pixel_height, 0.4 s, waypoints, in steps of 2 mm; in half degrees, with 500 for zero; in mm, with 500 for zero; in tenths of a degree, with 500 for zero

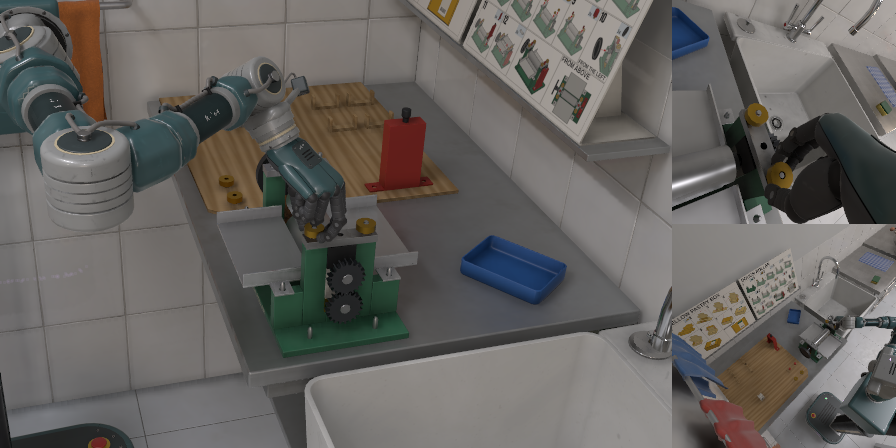R 8 710 1185, -1 100 2, 87 2 -49, 20, tips 17 29 124, 24 63 125, 5 64 125, -10 40 58, -21 40 53. Base. Camera 1739, 3 51 86, 100 -6 0

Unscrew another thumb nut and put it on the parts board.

R313226515501403499485t498527490i498486495m500487495r500501499l500501498 B500500500
